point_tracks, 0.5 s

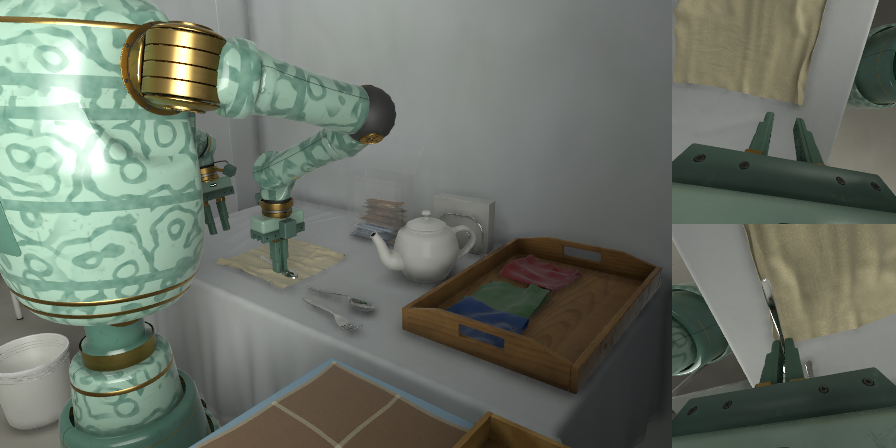R -122 91 1177, 1 94 33, 72 -24 65, 5. L -292 9 1348, 23 96 15, -68 27 -68, 28. Base. Camera 495, -5 -95 -31
0: (276.3, 212.6, 1.137)
1: (274.4, 266.4, 1.168)
2: (283.4, 263.1, 1.185)
10: (205.7, 179.9, 1.330)
11: (210.2, 229.3, 1.331)
12: (226.3, 224.1, 1.364)
base: (0.000, 0.000, 0.000)

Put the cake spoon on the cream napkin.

0: (268.1, 200.8, 1.227)
1: (266.3, 250.7, 1.261)
2: (275.0, 247.7, 1.277)
10: (205.6, 179.9, 1.330)
11: (210.2, 229.3, 1.331)
12: (226.3, 224.1, 1.364)
